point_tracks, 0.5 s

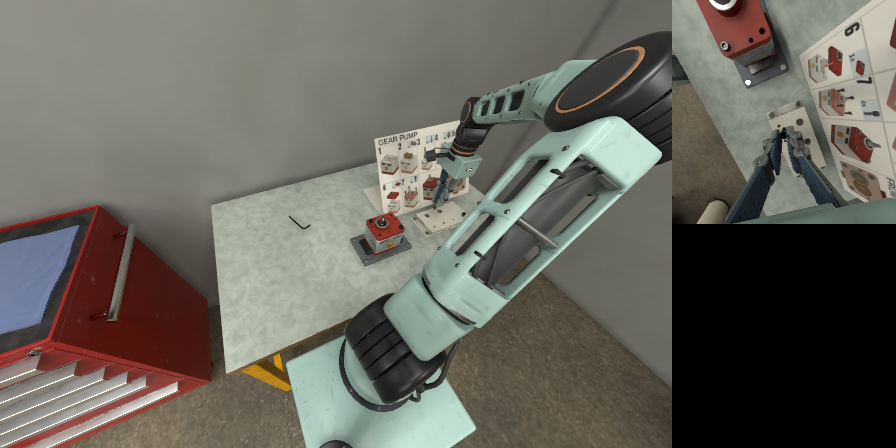R 342 -82 743, 1 64 77, -27 -74 62, 10. Base. Camera 662, 0 -65 -76
0: (452.4, 168.3, 0.651)
1: (440.7, 201.4, 0.733)
2: (435.6, 195.3, 0.752)
base: (0.000, 0.000, 0.000)

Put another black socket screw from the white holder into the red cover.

0: (424.1, 162.4, 0.610)
1: (415.0, 196.7, 0.697)
2: (409.9, 193.3, 0.707)
